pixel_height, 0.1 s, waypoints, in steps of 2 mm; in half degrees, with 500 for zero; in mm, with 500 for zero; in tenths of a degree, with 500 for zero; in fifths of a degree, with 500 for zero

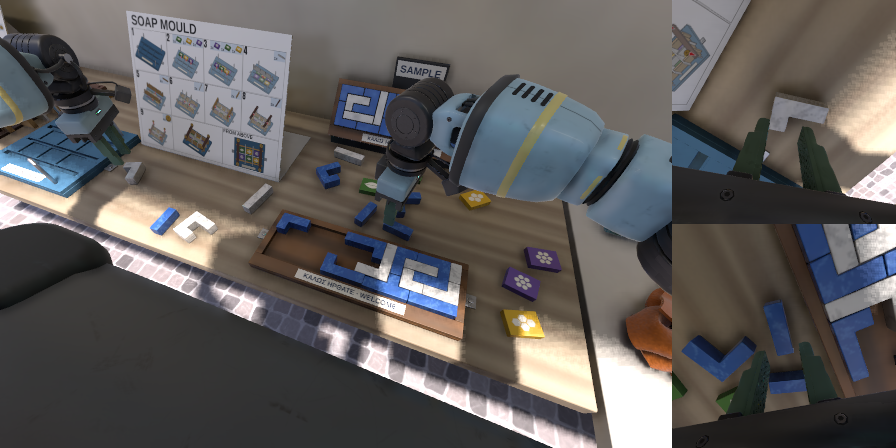R 113 410 338, 0 100 0, -53 0 -85, 31. L -506 411 513, 0 100 1, 6 1 -100, 30. Base. Head 21 53. Camera 1329, 0 80 60, 100 0 0

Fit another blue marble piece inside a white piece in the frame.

R389214452500500500500 L119153459 B500500500 E498499
